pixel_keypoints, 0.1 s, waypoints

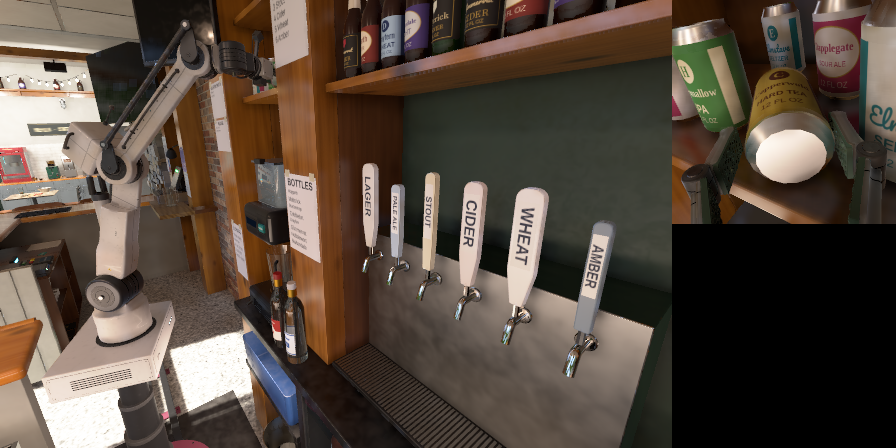R -203 -524 1127, 38 -18 91, 92 8 -37, 74. Base. Camera 782, -4 -96 -28

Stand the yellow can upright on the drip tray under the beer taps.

R427272520435287517458283518 B500500500
